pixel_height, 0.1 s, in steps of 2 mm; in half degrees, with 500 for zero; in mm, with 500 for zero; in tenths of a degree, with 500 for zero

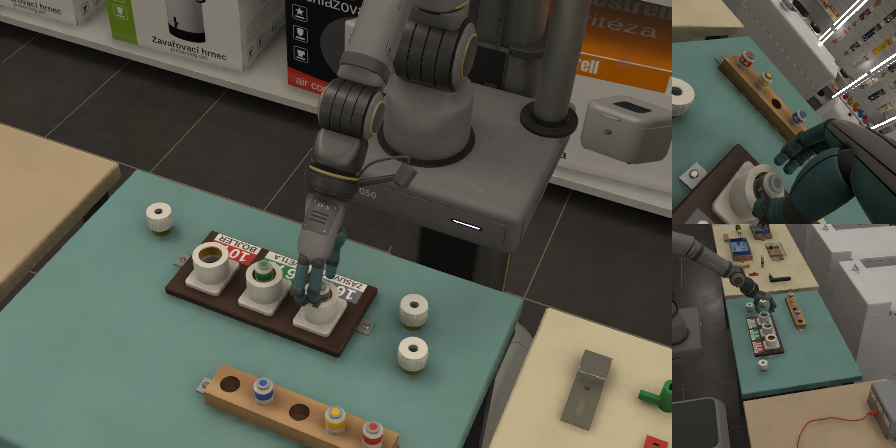R -15 854 782, 0 100 0, -43 0 -90, 36, tips 13 14 104, 18 63 105, 4 64 105. Base. Camera 1775, 0 69 72, 100 0 0

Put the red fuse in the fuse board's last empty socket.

R323274475500500500501t500500500i500500500m500500500 B500500500
